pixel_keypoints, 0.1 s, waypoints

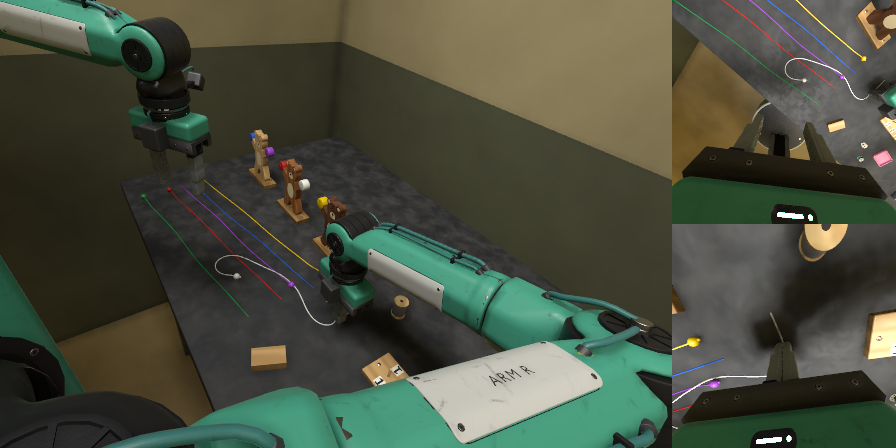R 7 182 724, -11 78 61, 57 56 -61, 0. L -264 -72 618, -9 79 61, 93 29 -24, 60. Camera 596, 10 -79 -61

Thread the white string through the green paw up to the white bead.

R511558484501617486506628486 L332333500365445501327426501
